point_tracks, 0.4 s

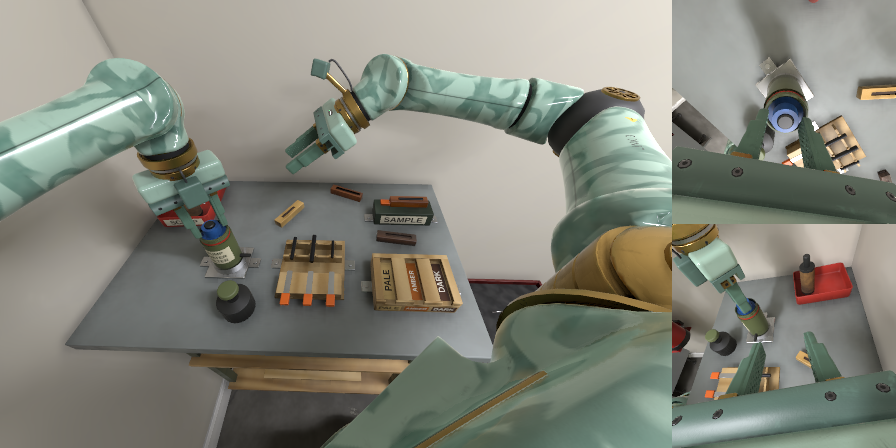R -82 -126 470, -81 49 34, -15 -72 68, 47. L -229 1 440, 0 68 73, 77 -47 44, 37. Base. Head -37 47. Camera 450, 0 -68 -73
0: (343.7, 117.7, 0.429)
1: (293.1, 167.0, 0.447)
2: (291.9, 148.3, 0.492)
10: (176.0, 166.4, 0.353)
11: (222.9, 216.1, 0.453)
12: (191.5, 230.9, 0.428)
base: (0.000, 0.000, 0.000)
head: (-0.644, 0.819)

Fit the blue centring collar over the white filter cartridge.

0: (343.7, 117.9, 0.429)
1: (293.1, 167.2, 0.447)
2: (291.9, 148.5, 0.492)
10: (172.5, 159.8, 0.345)
11: (221.1, 211.9, 0.445)
12: (189.0, 226.6, 0.420)
